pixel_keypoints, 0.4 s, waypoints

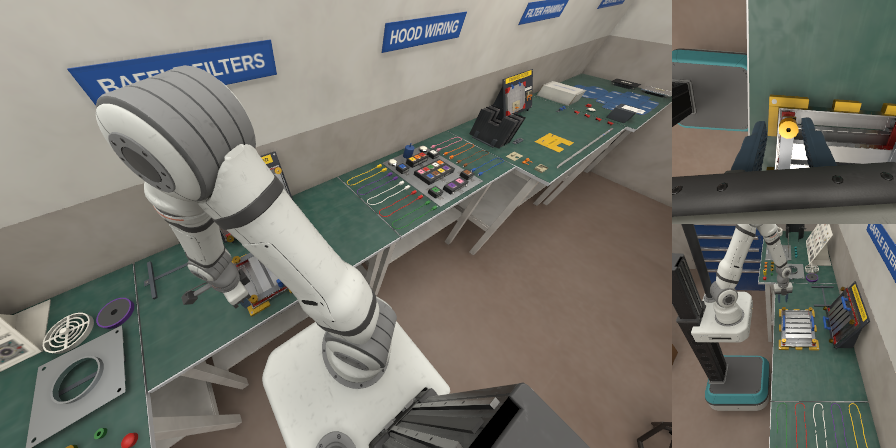R -285 228 684, 1 63 77, -68 -56 47, 36. Base. Camera 769, 0 -64 -77

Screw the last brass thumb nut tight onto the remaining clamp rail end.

R369580374398620390378599394
